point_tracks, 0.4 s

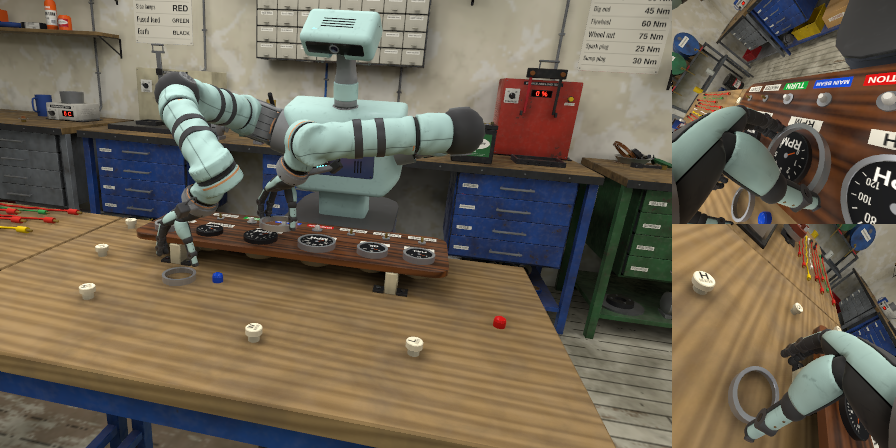R -307 61 868, -6 95 30, -85 -21 49, 79, tips 12 -7 104, 20 85 106, 6 85 106. L -120 -7 944, -5 95 30, 74 24 -63, 74, tips 13 2 104, 20 -85 105, 6 -84 105. Base. Camera 390, 6 -95 -30
0: (173.8, 194.3, 0.831)
1: (194.4, 260.7, 0.844)
2: (160.2, 248.3, 0.892)
3: (0.012, -0.007, 0.104)
4: (0.020, 0.085, 0.106)
5: (0.006, 0.085, 0.106)
10: (278.6, 163.3, 0.907)
11: (293.2, 225.1, 0.914)
12: (263.8, 214.7, 0.973)
13: (0.013, 0.002, 0.104)
14: (0.020, -0.085, 0.105)
15: (0.006, -0.084, 0.105)
base: (0.000, 0.000, 0.000)

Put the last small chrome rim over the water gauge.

0: (173.5, 194.7, 0.832)
1: (194.7, 260.9, 0.844)
2: (160.4, 248.9, 0.893)
3: (0.013, -0.007, 0.104)
4: (0.020, 0.084, 0.106)
10: (260.5, 164.2, 0.920)
11: (272.1, 224.5, 0.931)
12: (248.5, 215.6, 0.980)
13: (0.014, -0.018, 0.106)
14: (0.018, -0.074, 0.107)
15: (0.005, -0.075, 0.106)
base: (0.000, 0.000, -0.001)
